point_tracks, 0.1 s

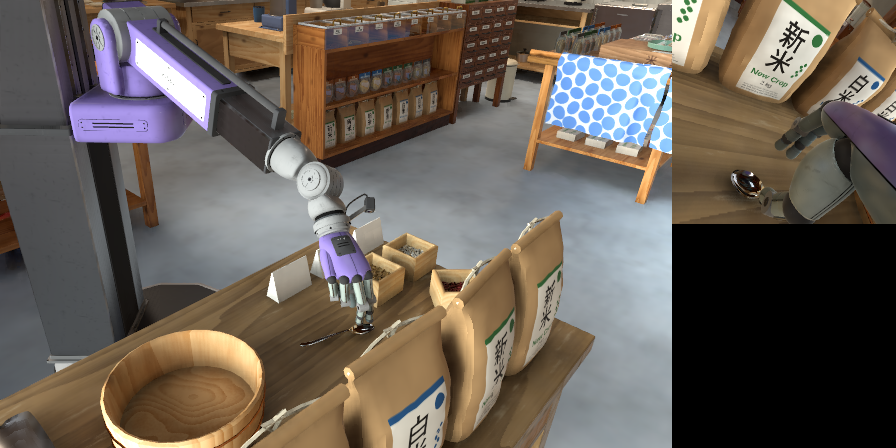R 39 146 913, 8 93 37, 33 32 -89, 43, tips 15 19 122, 24 76 123, 6 76 123, -9 31 78, -18 32 70. Camera 1300, 3 -88 -47
0: (352.8, 244.1, 0.869)
1: (350.8, 299.1, 0.941)
2: (364.1, 315.9, 0.885)
3: (0.015, 0.019, 0.122)
4: (0.024, 0.076, 0.123)
5: (0.006, 0.076, 0.123)
6: (-0.009, 0.031, 0.078)
7: (-0.018, 0.032, 0.070)

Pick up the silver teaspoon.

0: (361.2, 251.7, 0.882)
1: (355.9, 304.3, 0.956)
2: (369.2, 322.2, 0.901)
4: (0.024, 0.077, 0.123)
7: (-0.018, 0.033, 0.071)
